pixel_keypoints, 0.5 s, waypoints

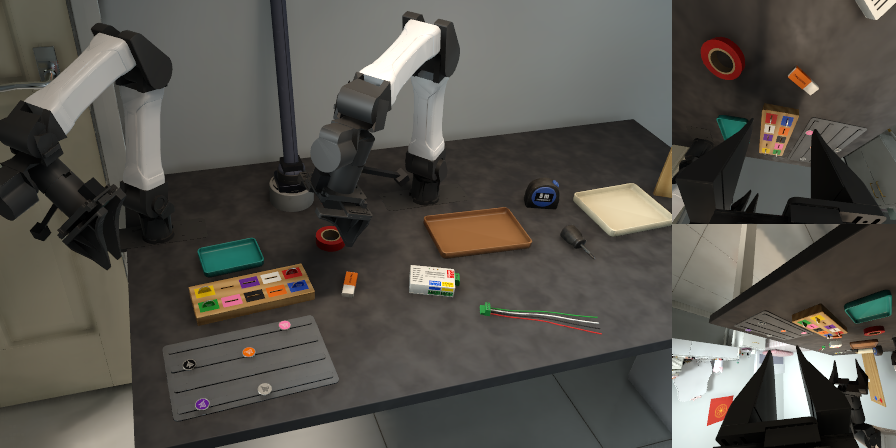R -385 59 1099, 67 71 21, 23 -47 85, 31. L 13 9 1194, -33 81 48, 34 57 -75, 75. Camera 853, 3 -79 -61

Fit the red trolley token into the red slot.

R221475500266562500282539500 L539417498524521500508479497
